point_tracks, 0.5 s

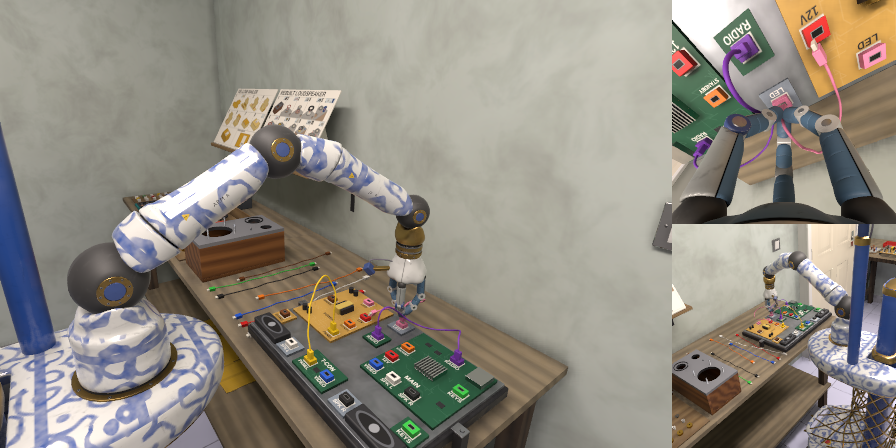R 162 207 919, -2 93 37, 40 -33 86, 0, tips 0 -9 147, 6 3 146, -7 4 147. Base. Camera 588, 2 -94 -33
0: (406.2, 264.2, 0.875)
1: (401.0, 310.6, 0.910)
2: (403.0, 306.2, 0.927)
3: (0.000, -0.009, 0.147)
4: (0.006, 0.003, 0.146)
5: (-0.007, 0.004, 0.147)
base: (0.000, 0.000, 0.000)

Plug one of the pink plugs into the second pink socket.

0: (406.3, 265.1, 0.875)
1: (400.9, 311.4, 0.911)
2: (403.0, 307.0, 0.928)
3: (0.000, -0.003, 0.144)
4: (0.000, 0.001, 0.143)
5: (0.001, -0.002, 0.139)
